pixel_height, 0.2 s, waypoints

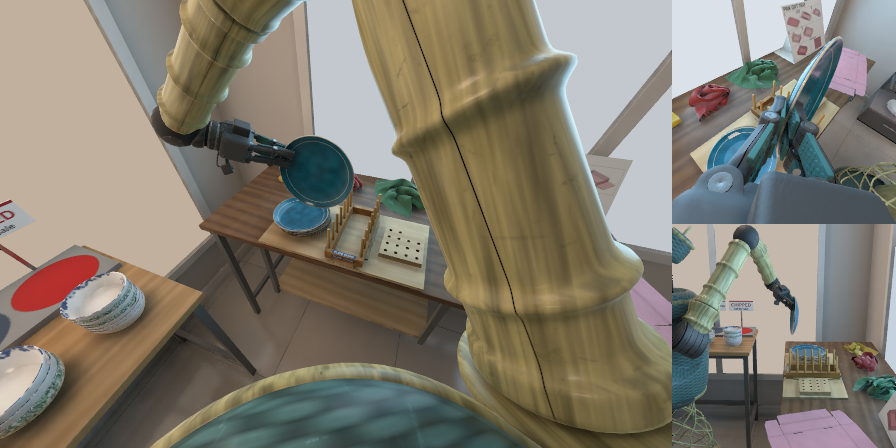R -132 268 543, 87 43 25, 21 15 -97, 6. Base. Head -11 43. Camera 610, 0 68 73, 100 0 0

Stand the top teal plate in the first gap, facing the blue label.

R302165325510510504494 B500500501 E501500
